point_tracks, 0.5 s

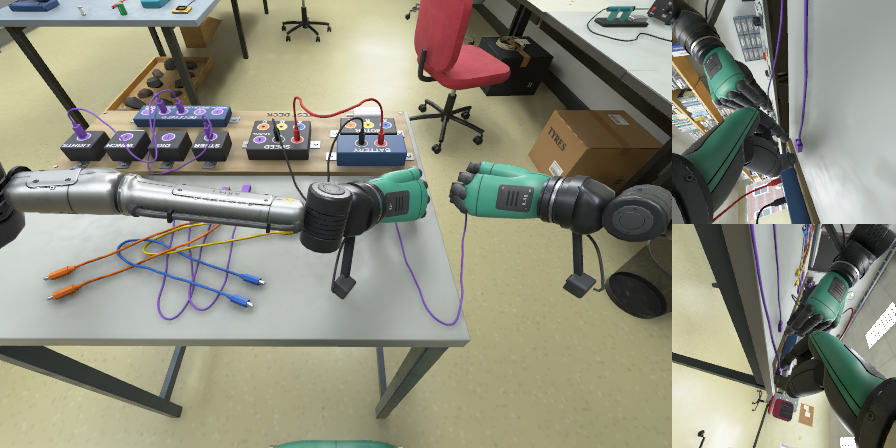R 216 -54 512, -3 -28 96, -100 -1 -4, 2, tips 14 34 124, 16 58 126, 7 45 63, -10 43 57, -22 42 52. L 102 -49 524, 5 -29 96, -100 0 5, 10, tips 15 -29 125, 16 -65 126, 7 -44 74, -10 -40 66, -22 -39 59. Base. Head 0 40. Camera 400, 0 -64 -77
0: (501.6, 207.3, 0.397)
1: (468.4, 191.2, 0.512)
2: (455.4, 190.9, 0.511)
3: (0.014, 0.034, 0.124)
4: (0.016, 0.058, 0.126)
5: (0.007, 0.045, 0.063)
6: (-0.010, 0.043, 0.057)
7: (-0.022, 0.042, 0.052)
10: (405.8, 212.4, 0.409)
11: (385.0, 194.9, 0.525)
12: (402.6, 194.8, 0.523)
13: (0.015, -0.029, 0.125)
14: (0.016, -0.065, 0.126)
15: (0.007, -0.044, 0.074)
16: (-0.010, -0.040, 0.066)
17: (-0.022, -0.039, 0.059)
base: (0.000, 0.000, 0.000)
head: (0.000, 0.697)

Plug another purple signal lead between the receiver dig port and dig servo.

0: (501.5, 207.3, 0.397)
1: (467.7, 191.2, 0.512)
2: (456.1, 191.0, 0.512)
3: (0.015, 0.044, 0.122)
4: (0.017, 0.048, 0.123)
5: (0.007, 0.045, 0.064)
6: (-0.011, 0.043, 0.057)
10: (407.2, 217.2, 0.417)
11: (384.6, 198.8, 0.532)
12: (401.8, 198.3, 0.531)
14: (0.015, -0.065, 0.126)
16: (-0.010, -0.040, 0.065)
17: (-0.021, -0.039, 0.059)
head: (0.003, 0.695)
